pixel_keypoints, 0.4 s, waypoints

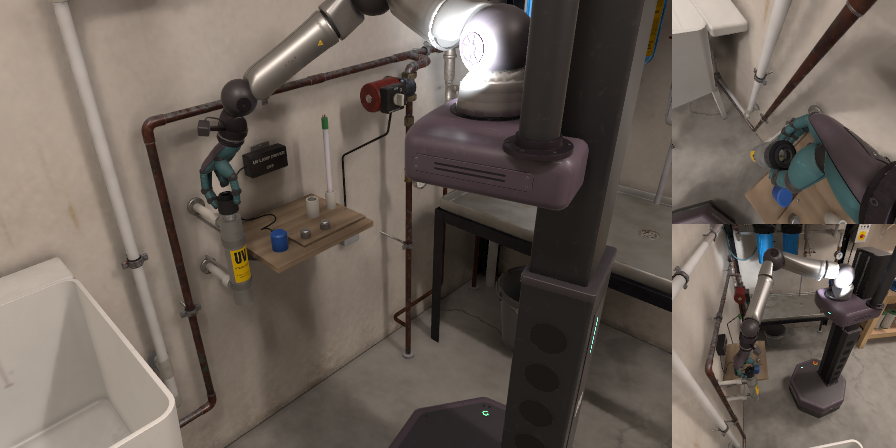R -249 -54 1181, 27 93 26, -85 10 52, 42, tips 15 18 124, 24 74 125, 6 75 125, -10 43 56, -22 41 51. Base. Camera 663, -6 -88 -47

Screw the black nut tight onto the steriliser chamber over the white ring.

R374396505398470509384473502t500511499i499495499m500494499r500500500l501500500
